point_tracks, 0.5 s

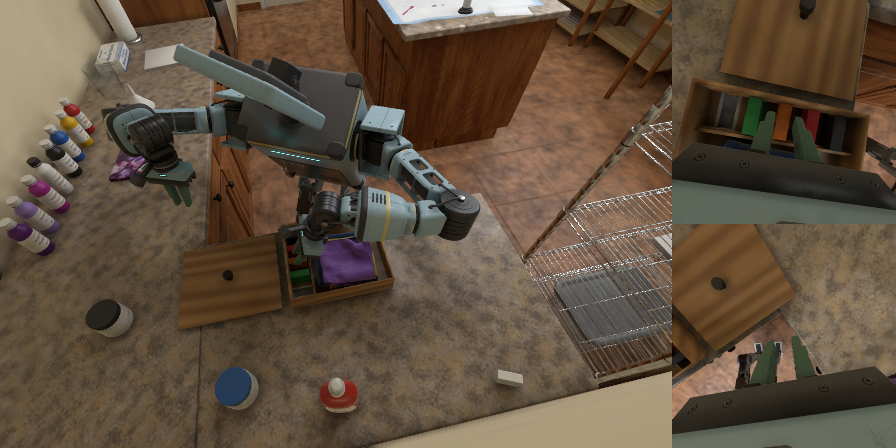R -426 -64 890, 0 69 72, -99 -12 12, 22. L -108 90 903, -42 59 69, -19 -80 57, 26. Base. Camera 1763, -5 -57 -82
0: (165.1, 164.3, 0.803)
1: (188.8, 200.8, 0.887)
2: (174.7, 199.1, 0.892)
10: (312.2, 230.6, 0.820)
11: (295.7, 248.0, 0.916)
12: (297.6, 261.9, 0.890)
base: (0.000, 0.000, 0.000)

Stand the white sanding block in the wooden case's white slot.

0: (165.1, 164.4, 0.803)
1: (188.8, 200.9, 0.887)
2: (174.7, 199.2, 0.892)
10: (312.3, 225.5, 0.801)
11: (295.4, 243.9, 0.897)
12: (297.4, 258.0, 0.871)
base: (0.000, 0.000, -0.001)
